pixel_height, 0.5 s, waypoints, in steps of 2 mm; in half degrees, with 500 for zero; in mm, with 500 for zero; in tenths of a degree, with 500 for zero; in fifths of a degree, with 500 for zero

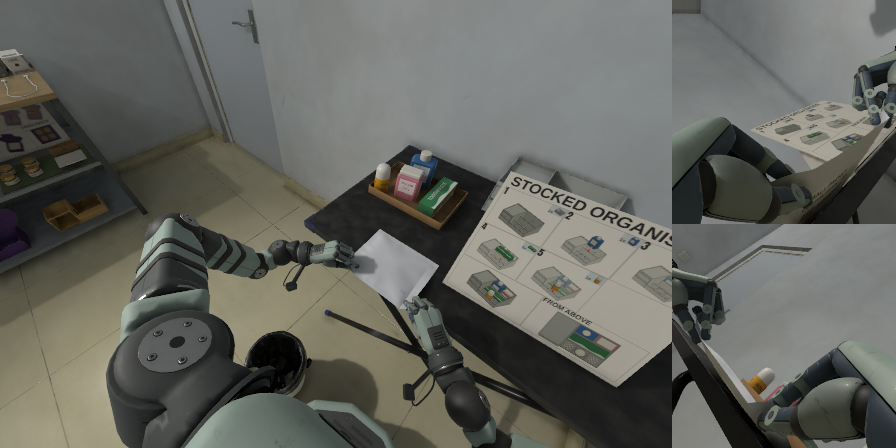R 165 564 250, -20 59 78, -15 -81 57, 0, tips 12 34 106, 14 45 106, 5 37 63, -8 34 55. L 47 564 359, 87 47 -13, -46 88 8, 0, tips 13 -33 105, 14 -43 106, 5 -37 59, -8 -34 53. Base. Head 35 48. Camera 1330, 0 75 67, 100 0 0

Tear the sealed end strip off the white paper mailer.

R413284409469492490500t505534481i507467480m500500495r500500495 L361243407503511516500t505467481i507532480m500500496r500500497 B500500500
